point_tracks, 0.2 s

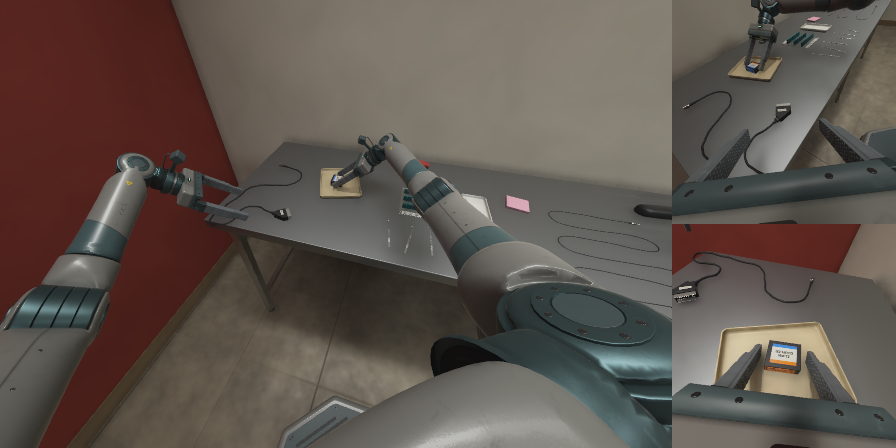R 10 -195 973, -72 34 60, 25 -68 69, 82. L -308 -68 721, 70 23 68, 42 64 -65, 128. Camera 1431, 0 -71 -70
0: (359.1, 164.4, 0.901)
1: (334.4, 184.7, 0.938)
2: (340.1, 172.1, 1.008)
10: (197.8, 189.6, 0.640)
11: (242.7, 216.2, 0.673)
12: (236.3, 189.5, 0.769)

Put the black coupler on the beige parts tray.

0: (361.6, 160.7, 0.886)
1: (336.4, 181.5, 0.923)
2: (342.1, 168.9, 0.993)
10: (197.7, 189.6, 0.640)
11: (242.6, 216.2, 0.673)
12: (236.2, 189.6, 0.769)
